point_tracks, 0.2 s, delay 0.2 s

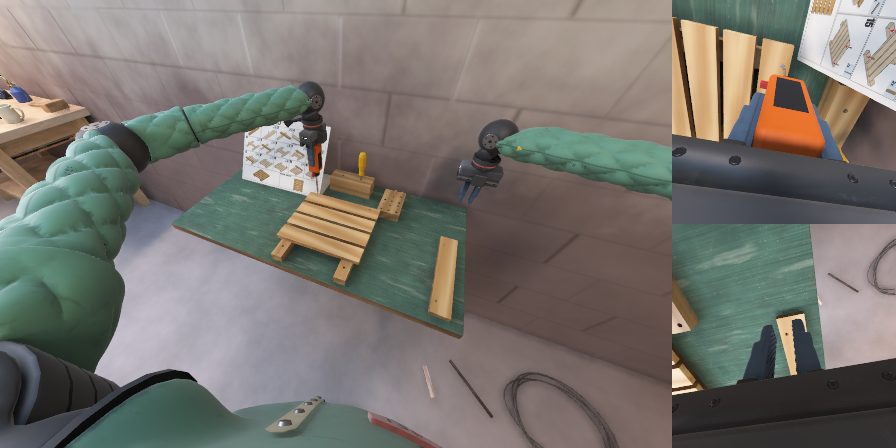R 434 -86 747, 1 70 71, 92 27 -28, 19. L -77 -239 832, 1 69 72, 40 -66 63, 42. Base. Head 11 45. Camera 647, 0 -70 -72
0: (481.6, 165.4, 0.662)
1: (458.8, 195.8, 0.753)
2: (471.4, 198.7, 0.742)
10: (311.7, 126.2, 0.746)
11: (318.2, 154.8, 0.852)
12: (310.5, 162.8, 0.813)
base: (0.000, 0.000, 0.000)
head: (0.184, 0.790)

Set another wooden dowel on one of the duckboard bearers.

0: (446.4, 161.0, 0.733)
1: (429.4, 189.1, 0.825)
2: (440.6, 191.6, 0.814)
10: (310.8, 113.5, 0.721)
11: (318.5, 145.6, 0.821)
12: (308.8, 151.1, 0.793)
base: (0.000, 0.000, -0.001)
head: (0.183, 0.790)
